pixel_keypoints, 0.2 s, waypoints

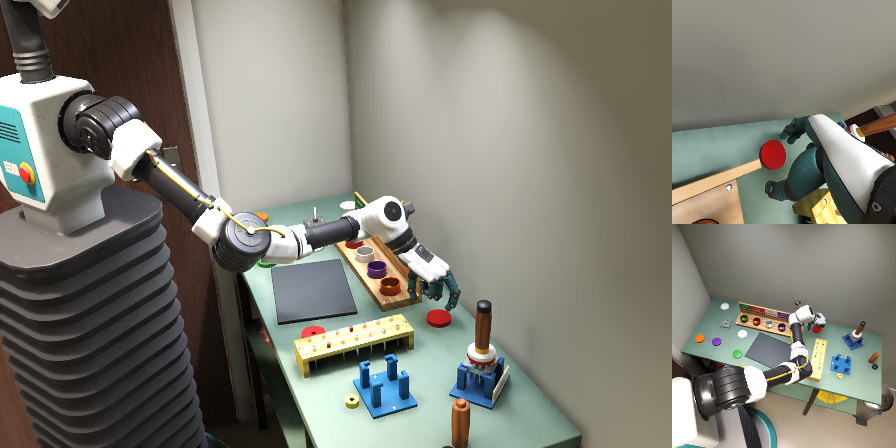R 211 166 1452, 5 89 46, 89 16 -42, 68, tips 15 5 124, 24 88 125, 6 88 125, -10 40 66, -21 39 59. Base. Camera 873, -6 -89 -46

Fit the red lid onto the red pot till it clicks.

R604552499585617497620628500t500500500i500500500m500500500l500500500 B500500500
